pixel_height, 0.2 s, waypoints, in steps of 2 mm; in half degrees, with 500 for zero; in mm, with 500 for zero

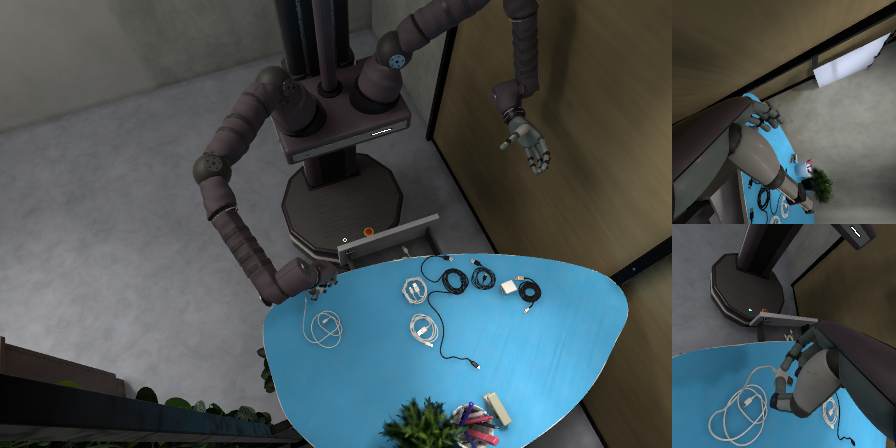R -118 1233 407, 4 96 -27, 38 23 89, 2, tips 16 28 122, 17 53 124, 7 38 66, -9 37 58, -23 36 52. L 488 1070 751, -41 -8 -91, -87 -27 42, 114, tips 15 24 137, 21 -109 141, 4 -109 141, -13 -110 136, -28 -111 118. Camera 2103, -5 89 45, 100 6 0

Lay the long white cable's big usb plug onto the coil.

R333292425503532489498t500510496i502488494m500500500r500500500 L522156517500500500500t500500500
